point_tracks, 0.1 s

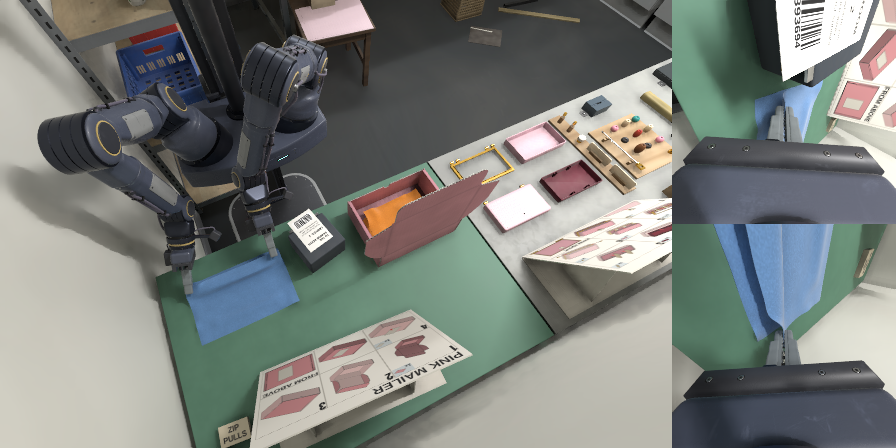R -401 176 933, 3 96 27, 30 25 -92, 2. L -179 79 971, 22 92 31, 27 25 -93, 2. Base. Camera 1754, -3 -45 -89
0: (181.6, 245.9, 0.901)
1: (188.3, 285.9, 0.943)
2: (187.5, 289.3, 0.923)
10: (259.4, 211.3, 0.934)
11: (272.3, 252.0, 0.961)
12: (271.5, 249.6, 0.982)
base: (0.000, 0.000, 0.000)

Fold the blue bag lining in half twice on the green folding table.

0: (181.8, 245.6, 0.904)
1: (188.4, 285.5, 0.946)
2: (187.6, 288.9, 0.925)
10: (259.3, 211.0, 0.937)
11: (272.1, 251.7, 0.964)
12: (271.3, 249.4, 0.983)
